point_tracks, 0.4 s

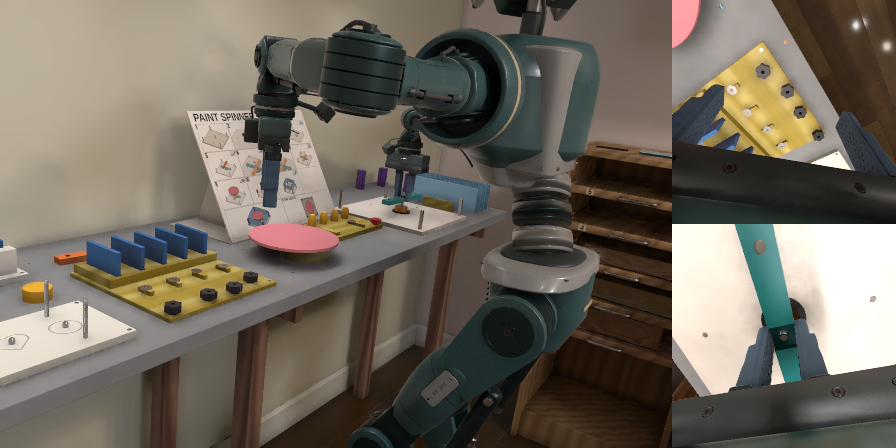R 184 -76 1672, -11 96 25, -82 -23 53, 22. L -109 -53 982, -11 96 26, 14 27 -95, 110. Base. Camera 389, 10 -96 -25
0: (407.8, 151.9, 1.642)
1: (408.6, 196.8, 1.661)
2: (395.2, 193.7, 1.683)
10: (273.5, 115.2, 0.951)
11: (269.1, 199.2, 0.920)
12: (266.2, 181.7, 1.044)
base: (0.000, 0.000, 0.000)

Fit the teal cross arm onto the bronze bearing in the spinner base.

0: (407.9, 153.6, 1.643)
1: (406.9, 198.0, 1.664)
2: (396.8, 195.6, 1.681)
10: (273.4, 115.2, 0.951)
11: (269.0, 199.3, 0.920)
12: (266.1, 181.8, 1.044)
